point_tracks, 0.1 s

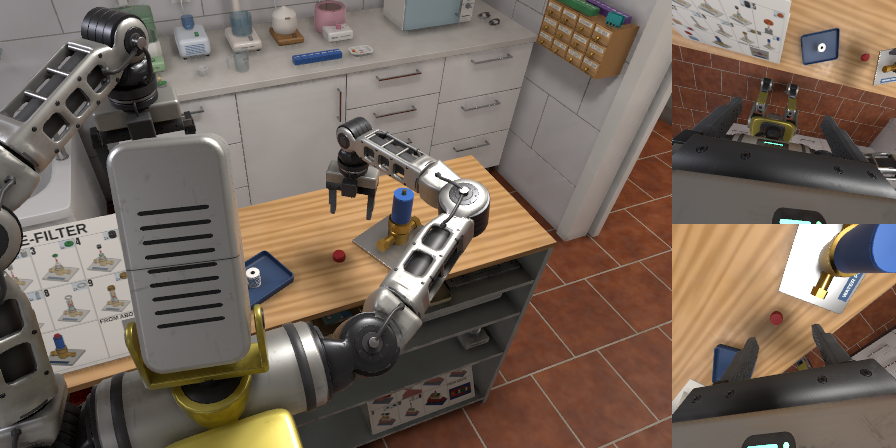R 36 -31 1170, -1 73 68, 97 17 -16, 75. L -277 -83 767, -1 73 69, 94 -23 26, 110. Base. Camera 931, 1 -73 -68
0: (352.2, 168.5, 1.088)
1: (330.6, 206.3, 1.178)
2: (370.2, 213.1, 1.163)
10: (133.8, 98.8, 0.685)
11: (197.4, 160.5, 0.784)
12: (110.1, 177.8, 0.751)
base: (0.000, 0.000, 0.000)

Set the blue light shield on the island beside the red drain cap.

0: (370.7, 153.0, 1.080)
1: (346.8, 192.2, 1.170)
2: (388.7, 199.1, 1.153)
10: (134.0, 98.8, 0.685)
11: (197.5, 160.5, 0.784)
12: (110.3, 177.8, 0.751)
